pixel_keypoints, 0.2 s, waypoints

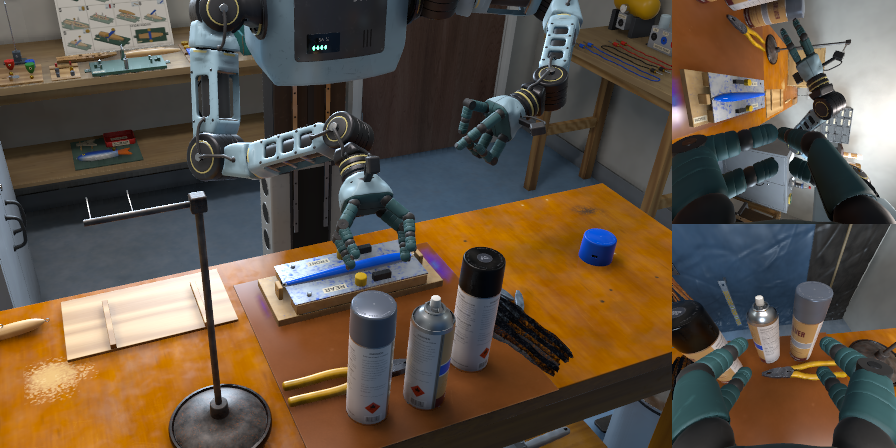R 68 44 1074, 21 88 -43, -96 12 -24, 74, tips 19 -45 131, 19 45 131, -19 45 131, -19 -45 131. L 234 -148 1280, -81 52 -26, -27 -74 -62, 0, tips 1 0 132, 19 -13 106, -19 -13 105, -19 13 106. Base. Camera 824, 2 -84 -55

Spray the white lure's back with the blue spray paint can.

done
